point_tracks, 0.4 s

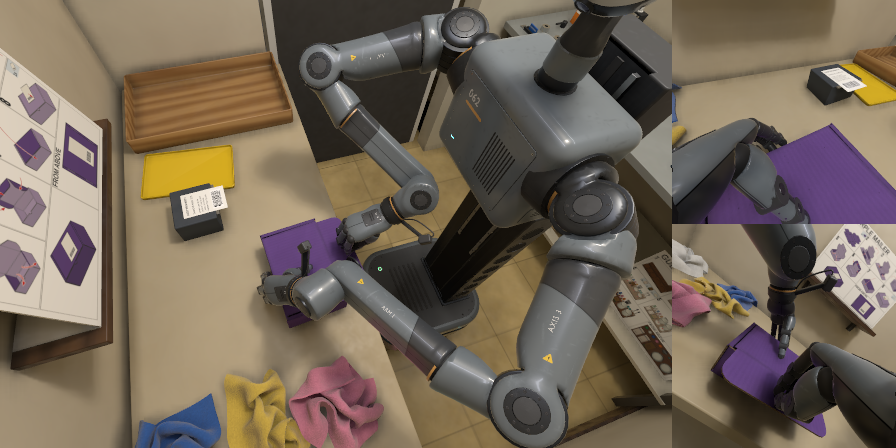R 36 60 838, -28 51 81, -92 9 -38, 0, tips 17 41 122, 24 52 125, 6 51 124, -13 52 121. L -117 121 824, 11 -13 99, 94 -30 -14, 89, tips 16 6 124, 28 -99 125, 6 -100 125, -17 -100 121. Base. Camera 857, 4 -49 -87
0: (367.2, 222.3, 0.740)
1: (353.3, 246.7, 0.842)
2: (346.0, 247.6, 0.834)
3: (0.017, 0.041, 0.122)
4: (0.024, 0.052, 0.125)
5: (0.006, 0.051, 0.124)
6: (-0.013, 0.052, 0.121)
10: (272.6, 288.5, 0.705)
11: (307.9, 266.5, 0.816)
12: (266.6, 278.8, 0.832)
13: (0.016, 0.006, 0.124)
14: (0.028, -0.099, 0.125)
15: (0.006, -0.100, 0.125)
16: (-0.017, -0.100, 0.121)
base: (0.000, 0.000, 0.000)

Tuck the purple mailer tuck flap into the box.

0: (368.6, 230.0, 0.778)
1: (349.3, 253.6, 0.872)
2: (342.6, 254.1, 0.862)
3: (0.018, 0.053, 0.118)
4: (0.023, 0.045, 0.122)
5: (0.006, 0.048, 0.122)
10: (272.0, 288.8, 0.706)
11: (307.7, 266.7, 0.815)
12: (266.8, 278.5, 0.832)
13: (0.016, 0.005, 0.123)
14: (0.028, -0.100, 0.125)
15: (0.006, -0.100, 0.124)
